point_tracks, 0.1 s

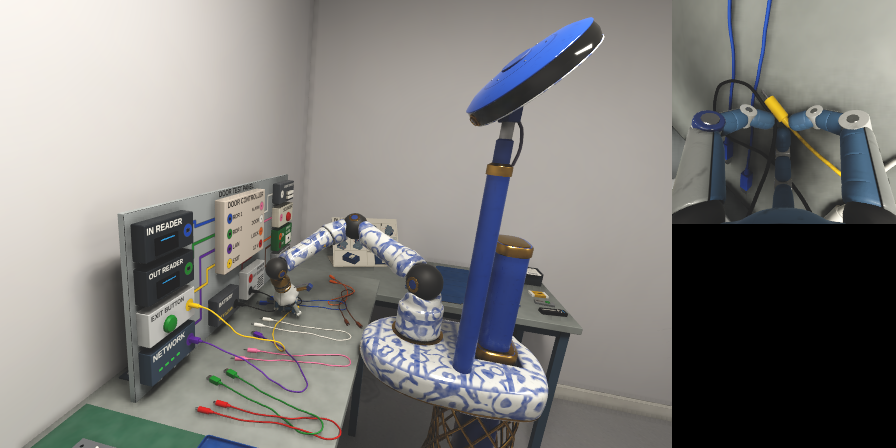R -170 331 1358, 11 72 68, -33 67 -66, 13, tips 0 -20 132, 14 6 131, -8 3 132. Base. Camera 663, 8 -97 -24
0: (284.0, 290.7, 1.276)
1: (292.4, 305.7, 1.369)
2: (288.8, 312.9, 1.347)
3: (0.000, -0.020, 0.132)
4: (0.014, 0.006, 0.131)
5: (-0.008, 0.003, 0.132)
base: (0.000, 0.000, 0.000)

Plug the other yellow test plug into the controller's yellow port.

0: (284.2, 291.7, 1.278)
1: (292.6, 306.6, 1.370)
2: (289.2, 313.5, 1.350)
3: (0.000, -0.021, 0.133)
4: (0.015, 0.009, 0.132)
5: (-0.003, 0.002, 0.132)
